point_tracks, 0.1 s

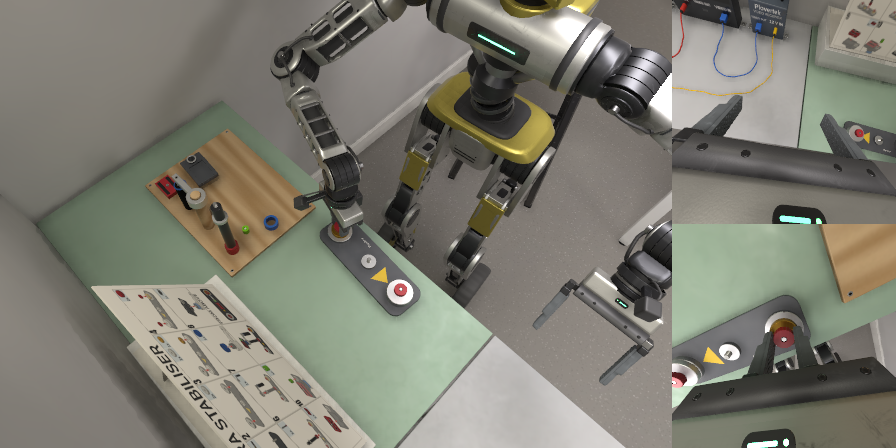R 9 3 1105, -1 49 87, -48 -77 43, 27. L 371 195 762, -49 78 39, -70 -62 36, 110. Base. Camera 1004, 1 -49 -87
0: (339.9, 196.1, 1.001)
1: (344.1, 232.4, 1.095)
2: (334.3, 216.5, 1.115)
10: (627.7, 292.0, 0.716)
11: (536.8, 318.6, 0.785)
12: (609.1, 377.8, 0.739)
base: (0.000, 0.000, 0.000)

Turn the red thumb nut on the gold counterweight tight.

0: (340.3, 195.8, 1.000)
1: (339.7, 231.5, 1.096)
2: (339.3, 216.8, 1.114)
10: (627.8, 291.8, 0.715)
11: (537.0, 318.5, 0.785)
12: (609.3, 377.7, 0.739)
